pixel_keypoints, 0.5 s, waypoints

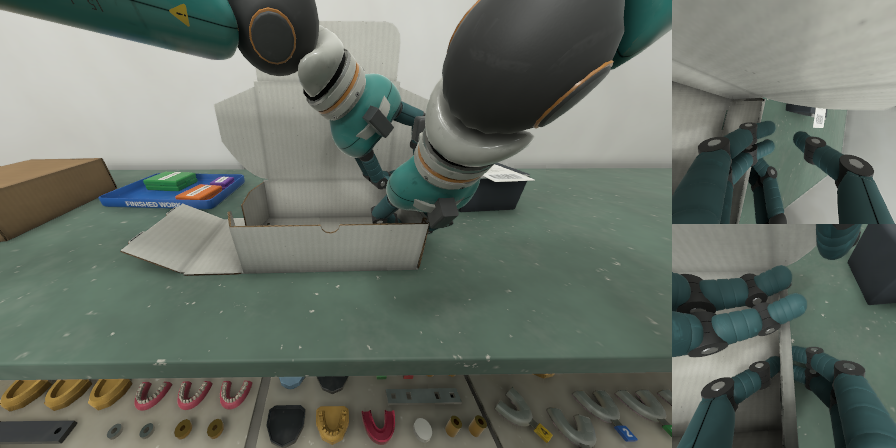R 103 0 338, 2 37 93, 100 -6 0, 4, tips 0 -10 143, 12 11 144, -12 10 144. L 110 -88 335, 68 32 66, 60 -76 -25, 19, tips 0 19 145, 12 -17 146, -12 -18 146. Base. Head 0 30. Camera 1062, 0 -87 -50

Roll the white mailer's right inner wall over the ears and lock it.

R597437510561502506573500506t500516492i500490497m500487496 L521352534580405520560440524t500501500i500500500m500500500 B500500500
